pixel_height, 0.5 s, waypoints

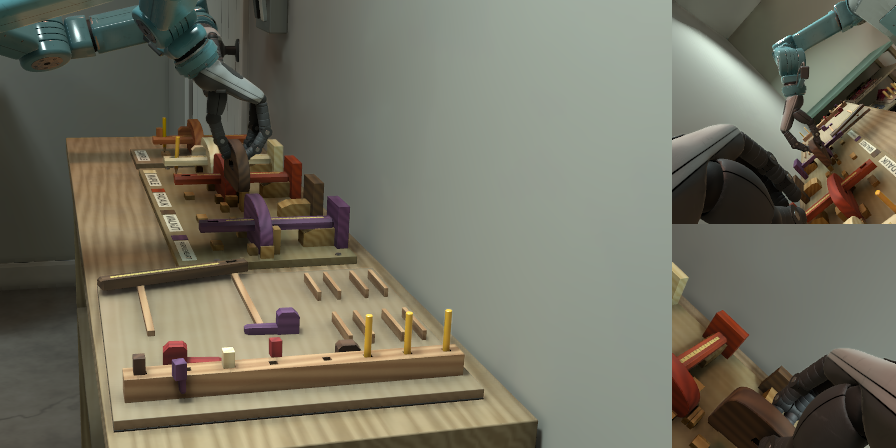R -132 309 1412, 1 100 0, 96 -1 28, 13, tips 15 31 124, 24 59 126, 7 59 125. L -211 261 1699, 20 85 -49, -31 53 79, 5, tips 15 -37 124, 21 -56 125, 4 -57 125. Base. Camera 424, 1 28 96, 100 -4 0

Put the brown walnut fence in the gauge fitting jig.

R238156105500500500487t501515495i498492497m499494497 L207085164500500500501t500500500i500500500m500500499 B500500500
